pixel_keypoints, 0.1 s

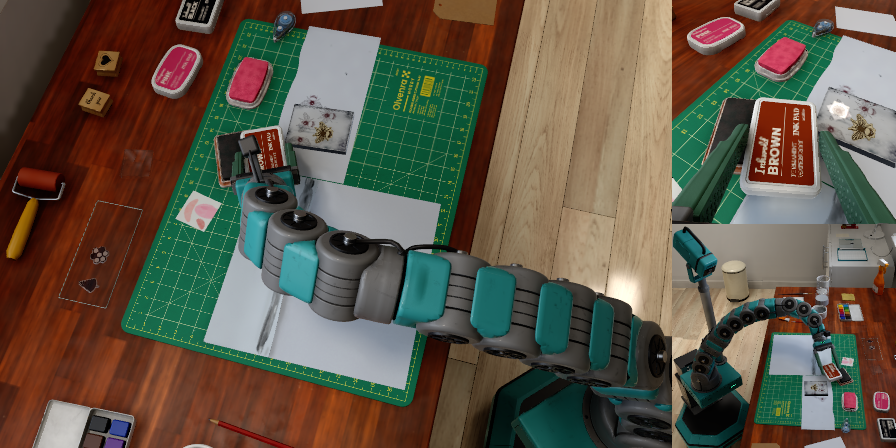R -114 -110 1138, -11 -48 87, 98 -18 2, 69. Camera 1794, -4 -39 -92

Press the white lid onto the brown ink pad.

R411440506386398505434385505
